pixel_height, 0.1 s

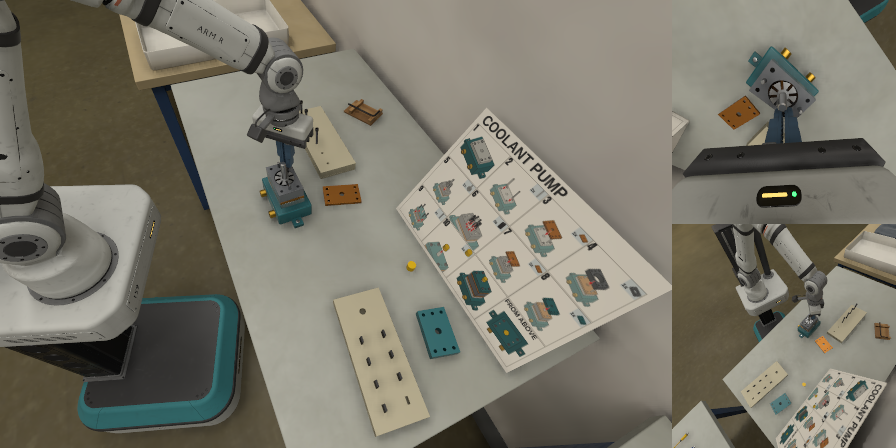R -78 567 552, 1 100 0, -94 1 34, 3. Base. Camera 693, 5 83 56, 100 -5 0

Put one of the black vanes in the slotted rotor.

R286160124498500501498 B500500500
